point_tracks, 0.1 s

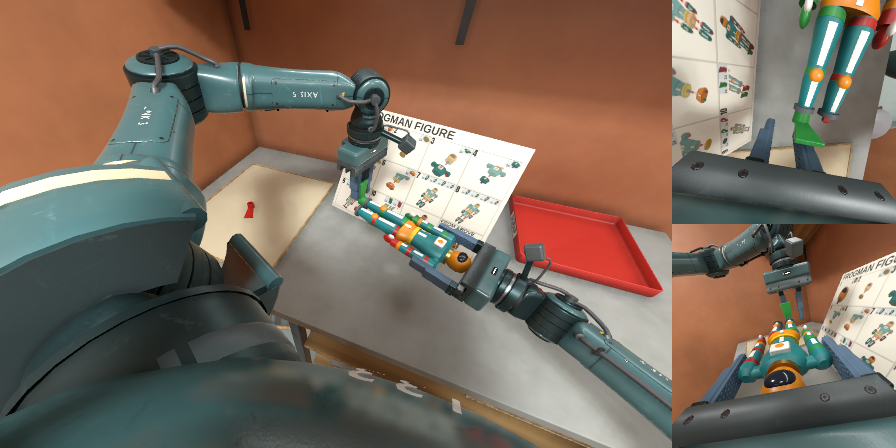R 180 41 489, -75 -50 43, 66 -53 54, 102. L 55 -75 586, 0 72 70, -66 53 -54, 26. Base. Head 47 44. Camera 526, 0 -72 -69
0: (494.8, 282.7, 0.438)
1: (414.3, 264.5, 0.457)
2: (443.9, 227.4, 0.522)
10: (363.3, 139.8, 0.503)
11: (353.1, 194.5, 0.574)
12: (365.4, 185.1, 0.599)
base: (0.000, 0.000, 0.000)
head: (0.819, 0.767)

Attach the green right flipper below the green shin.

0: (494.7, 282.7, 0.438)
1: (415.7, 262.6, 0.459)
2: (442.9, 228.6, 0.519)
10: (360.7, 137.8, 0.503)
11: (349.1, 193.9, 0.571)
12: (364.8, 182.2, 0.603)
